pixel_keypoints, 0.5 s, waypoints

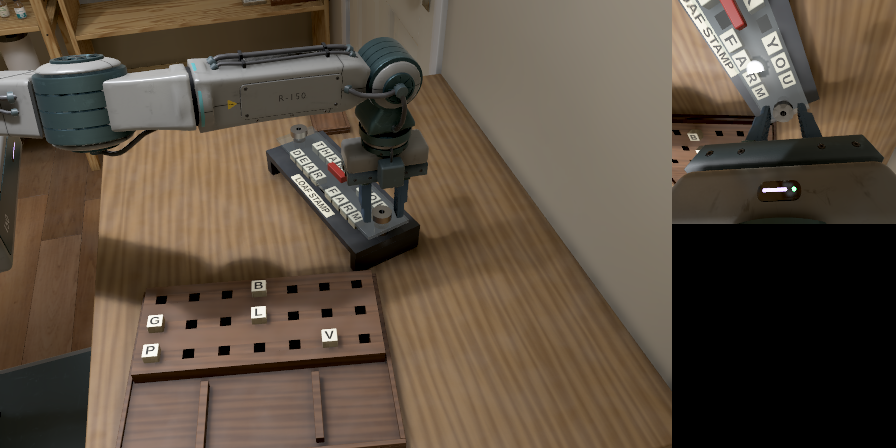R 68 -20 918, 3 73 68, 98 -15 13, 38. Camera 697, -2 -73 -68

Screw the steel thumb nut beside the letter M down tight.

R547378500540497482550459518
